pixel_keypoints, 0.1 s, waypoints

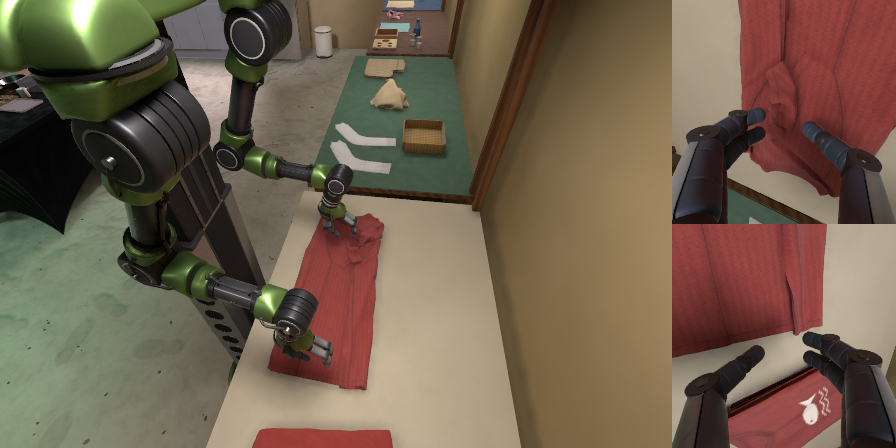R -52 345 827, 41 68 61, 89 -17 -42, 42, tips 0 -30 145, 12 29 147, -12 29 146. L 30 30 1133, 38 68 63, -91 14 39, 40, tips 0 29 146, 12 -28 147, -12 -28 147. Base. Camera 1748, -5 -69 -72

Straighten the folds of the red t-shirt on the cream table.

R456665499469697499489698499t500500500i500499500m500499500 L501481500509518498521516501t500500500i500500500m500500500 B501500500
